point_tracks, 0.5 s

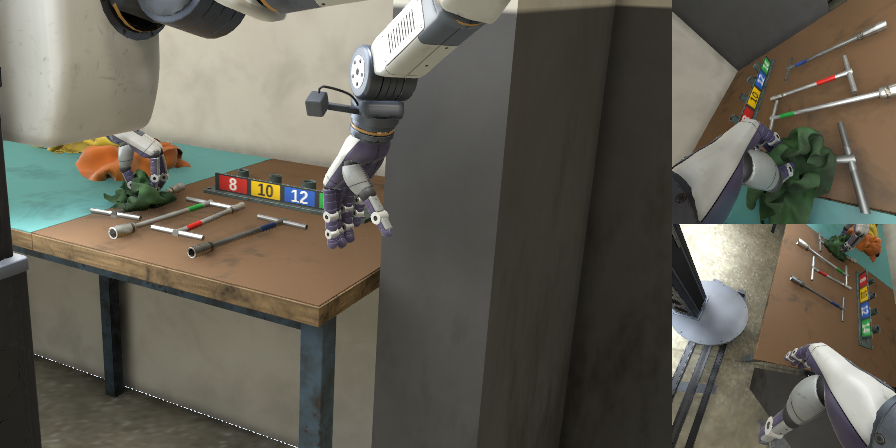R 32 14 1108, 22 97 -1, -57 14 81, 96, tips 15 -12 123, 21 106 124, 4 106 125, -13 107 122, -28 104 102. L -376 -63 1572, -3 96 29, -100 -2 -3, 4, tips 18 -41 123, 21 -60 126, 4 -59 124, -12 -54 122, -28 -55 109. Camera 439, 3 -96 -29
0: (338.9, 148.0, 1.109)
1: (385.1, 227.7, 1.061)
2: (334.3, 238.6, 1.155)
3: (0.015, -0.012, 0.123)
4: (0.021, 0.106, 0.124)
5: (0.004, 0.106, 0.125)
6: (-0.013, 0.107, 0.122)
7: (-0.028, 0.104, 0.102)
10: (139.1, 129.4, 1.537)
11: (135.2, 190.4, 1.571)
12: (147.4, 190.8, 1.572)
13: (0.018, -0.041, 0.123)
14: (0.021, -0.060, 0.126)
15: (0.004, -0.059, 0.124)
16: (-0.012, -0.054, 0.122)
17: (-0.028, -0.055, 0.109)

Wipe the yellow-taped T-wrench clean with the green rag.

0: (338.9, 147.9, 1.109)
1: (385.1, 227.5, 1.061)
2: (334.3, 238.6, 1.155)
10: (114.5, 137.2, 1.472)
11: (111.7, 200.8, 1.506)
12: (122.5, 201.1, 1.507)
13: (0.017, -0.058, 0.115)
14: (0.020, -0.044, 0.120)
15: (0.004, -0.055, 0.123)
16: (-0.012, -0.053, 0.122)
